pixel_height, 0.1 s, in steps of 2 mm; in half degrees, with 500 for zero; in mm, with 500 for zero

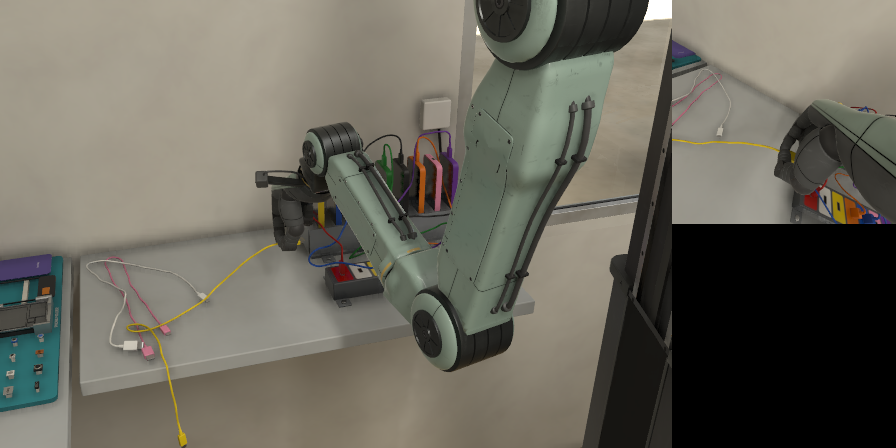R -96 657 1153, -16 99 -3, -26 -1 97, 0, tips 23 49 129, 25 62 131, 8 54 75, -14 52 67. Camera 1612, 0 47 88, 100 1 0

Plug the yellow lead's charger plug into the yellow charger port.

R274231498499514502500t505528479i507472476m500499500r500500500
